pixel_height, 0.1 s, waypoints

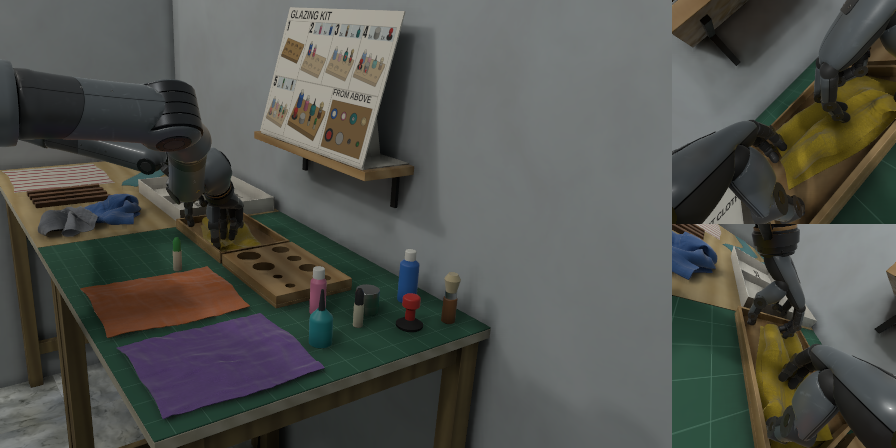R -242 504 1363, 0 100 1, 18 -1 98, 50, tips 17 13 123, 27 80 124, 6 80 124, -13 40 66. L -305 506 1499, 0 100 1, -93 1 -38, 63, tips 17 -9 123, 28 -93 122, 6 -85 124, -13 -40 66. Base. Camera 531, 1 32 95, 100 -5 0

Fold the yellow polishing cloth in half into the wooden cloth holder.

R221238026500499500503t500497500i500500500m500500500r500501500 L205219025500500500499t500501500i500505502m500500500r500499500 B500500500
